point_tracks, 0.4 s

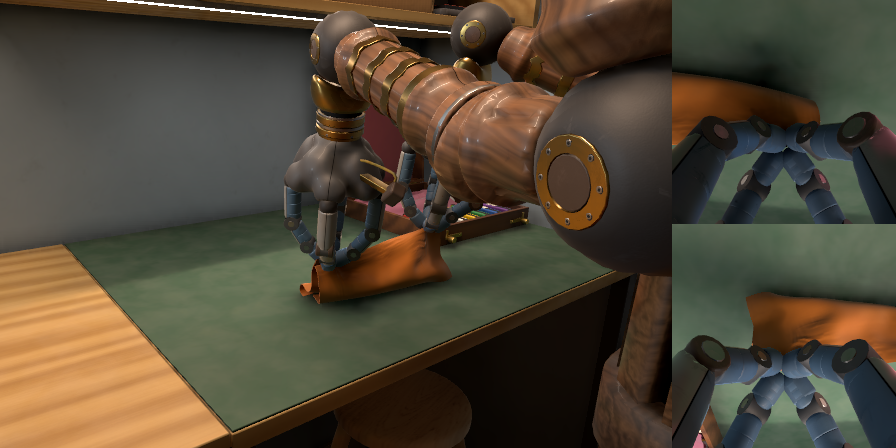R 147 -4 845, -18 89 41, -98 -22 5, 6, tips 0 -14 175, 11 -1 174, 0 11 175, -12 0 174. L -8 44 755, -7 87 49, -15 48 -86, 8, tips 0 14 176, 11 1 175, -1 -13 175, -11 -1 175. Base. Camera 324, 3 -96 -28
0: (448.5, 147.6, 0.796)
1: (436.4, 222.0, 0.845)
2: (420.2, 218.4, 0.846)
3: (0.000, -0.014, 0.175)
4: (0.011, -0.001, 0.174)
5: (0.000, 0.011, 0.175)
6: (-0.012, 0.000, 0.174)
10: (335.3, 176.4, 0.696)
11: (328.0, 259.5, 0.743)
12: (331.2, 249.1, 0.767)
13: (0.000, 0.014, 0.176)
14: (0.011, 0.001, 0.175)
15: (-0.001, -0.013, 0.175)
16: (-0.011, -0.001, 0.175)
base: (0.000, 0.000, 0.000)

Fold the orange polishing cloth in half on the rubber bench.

0: (454.0, 162.3, 0.792)
1: (441.6, 237.4, 0.836)
2: (428.8, 234.8, 0.837)
3: (0.000, -0.011, 0.174)
4: (0.007, 0.000, 0.172)
5: (0.000, 0.007, 0.172)
6: (-0.007, 0.000, 0.172)
10: (337.8, 186.3, 0.697)
11: (332.8, 269.3, 0.742)
12: (334.7, 262.0, 0.760)
13: (0.000, 0.011, 0.174)
14: (0.006, 0.000, 0.172)
15: (0.000, -0.006, 0.172)
16: (-0.007, 0.000, 0.172)
